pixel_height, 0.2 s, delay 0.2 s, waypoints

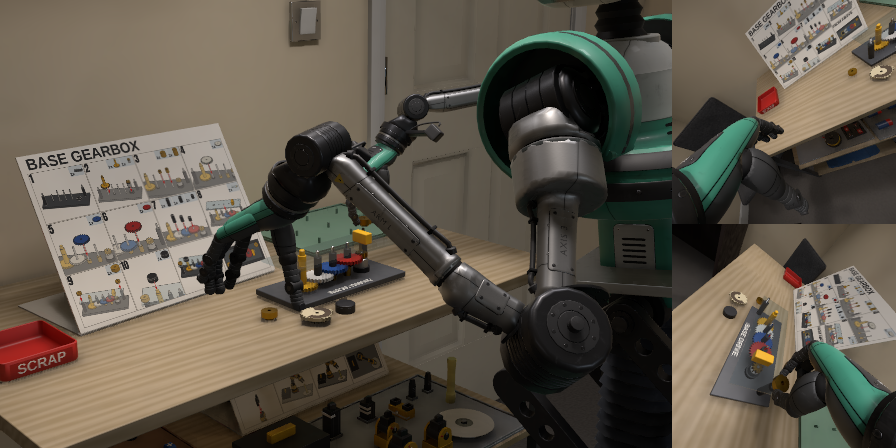R 54 477 1685, -3 100 1, -87 -2 -49, 10, tips 15 31 124, 16 66 125, 7 45 63, -10 42 56, -22 42 51. L -94 406 1099, 0 100 0, 80 0 -59, 96, tips 15 12 123, 21 -106 124, 4 -106 125, -13 -107 122, -28 -104 102. Base. Camera 580, 0 28 96, 100 0 0

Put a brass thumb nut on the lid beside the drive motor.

R364220096500500500490t502519494i502482494m500500500r500499501l500500500 L260290174 B500500500
